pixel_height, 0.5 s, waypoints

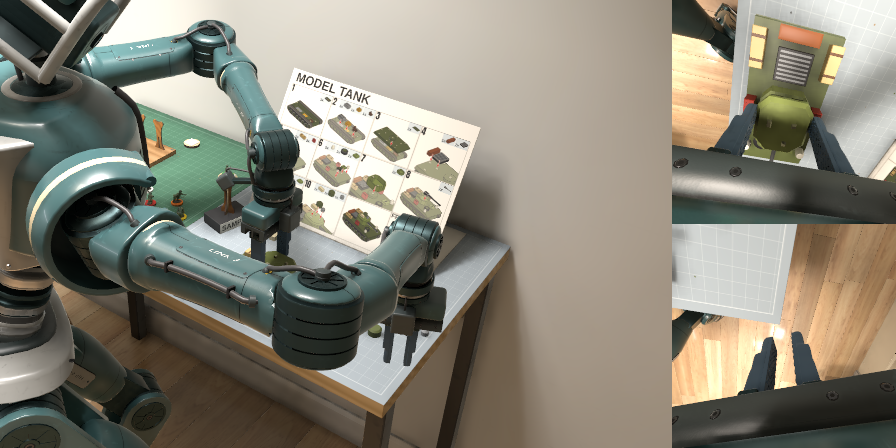R 150 790 842, 1 100 -1, 99 -1 -16, 19. L -55 784 1056, -1 100 0, 53 0 85, 59. Base. Camera 888, 4 56 83, 100 -7 0

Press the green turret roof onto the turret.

R397354097 L270260098500499498494 B500500500
